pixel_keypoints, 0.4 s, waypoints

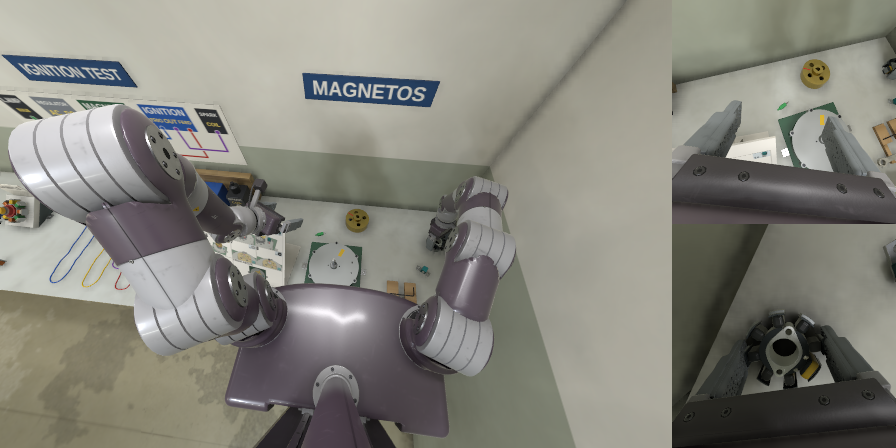R 431 76 955, 12 65 75, -83 48 -28, 82. L -153 -28 676, 38 -13 92, 83 48 -28, 94. Base. Camera 1687, 0 -50 -87

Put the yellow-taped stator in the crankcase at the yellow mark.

R606492481608514481592529484 L421491500463498500435472500 B500500500
